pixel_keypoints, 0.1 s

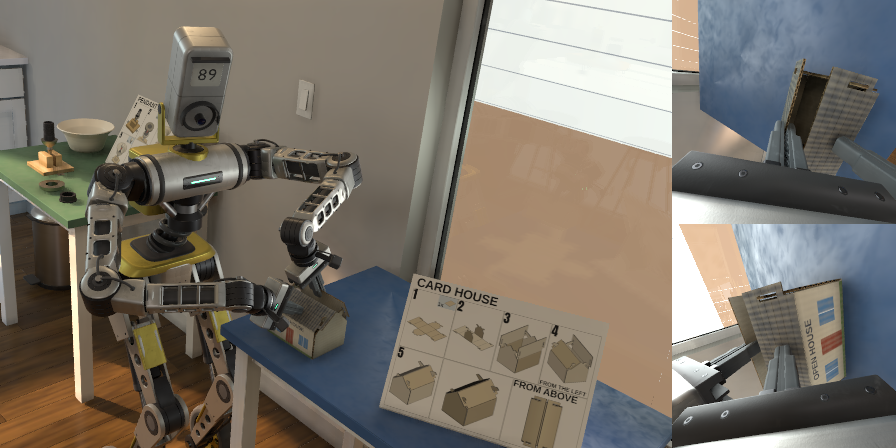R -94 204 1703, 56 23 80, -41 91 2, 0. L -42 163 1744, 23 70 68, -65 63 -43, 3. Base. Camera 1747, 11 -91 -39

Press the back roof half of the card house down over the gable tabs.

R429616502462622502459633502 L472547502476606497487591503 B500500500
